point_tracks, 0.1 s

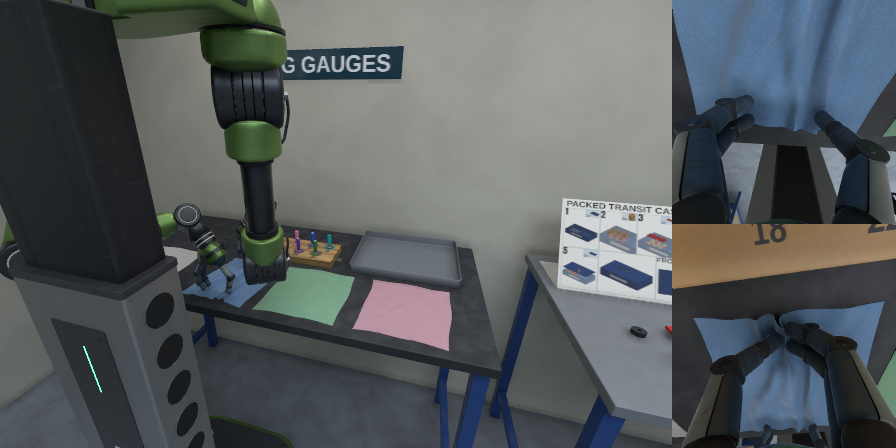R -313 141 1158, 2 93 37, 95 10 -29, 1, tips 0 -9 144, 12 9 146, -12 9 146. L -378 198 985, -2 92 38, 95 13 -28, 66, tips 0 42 145, 12 -40 146, -12 -41 147. Base. Camera 577, 1 -93 -38
0: (247.1, 231.2, 1.113)
1: (248.5, 260.4, 1.161)
2: (253.5, 261.2, 1.155)
3: (0.000, -0.009, 0.144)
4: (0.012, 0.009, 0.146)
5: (-0.012, 0.009, 0.146)
10: (210.6, 251.9, 0.940)
11: (227.2, 288.2, 0.973)
12: (204.3, 283.1, 0.997)
13: (0.000, 0.042, 0.145)
14: (0.012, -0.040, 0.146)
15: (-0.012, -0.041, 0.147)
base: (0.000, 0.000, 0.000)

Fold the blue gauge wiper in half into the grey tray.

0: (247.1, 231.5, 1.113)
1: (248.2, 260.6, 1.162)
2: (253.8, 261.5, 1.155)
3: (0.000, -0.011, 0.145)
4: (0.012, 0.010, 0.146)
10: (210.4, 251.3, 0.940)
11: (227.0, 287.7, 0.974)
12: (203.9, 282.4, 0.998)
14: (0.012, -0.041, 0.146)
